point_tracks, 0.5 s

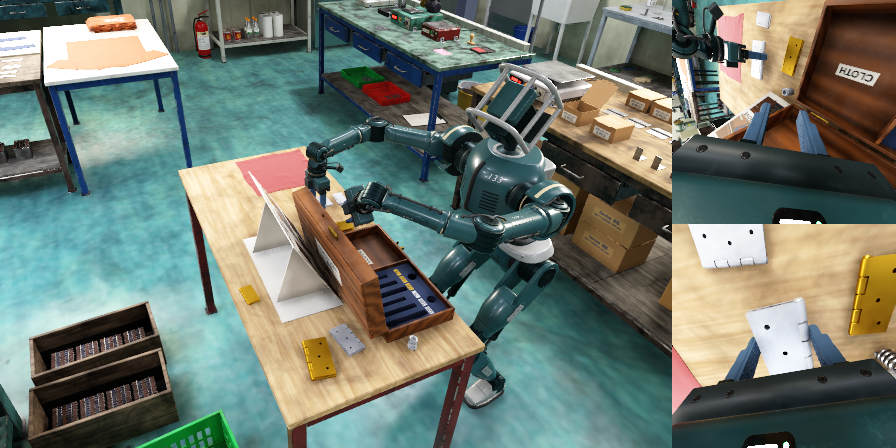R -68 -80 1863, -1 82 58, 48 51 -71, 67. L 36 -34 1534, -32 20 93, 28 95 -10, 38. Base. Camera 1066, 2 -81 -58
0: (316.3, 173.4, 1.794)
1: (311.6, 196.0, 1.894)
2: (322.3, 207.2, 1.832)
10: (361.2, 202.7, 1.423)
11: (349.4, 220.9, 1.531)
12: (344.0, 202.9, 1.537)
base: (0.000, 0.000, 0.000)

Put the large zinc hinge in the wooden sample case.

0: (323.3, 163.3, 1.720)
1: (325.2, 196.8, 1.778)
2: (334.1, 198.0, 1.709)
10: (348.9, 192.2, 1.487)
11: (338.3, 210.3, 1.595)
12: (333.2, 193.1, 1.601)
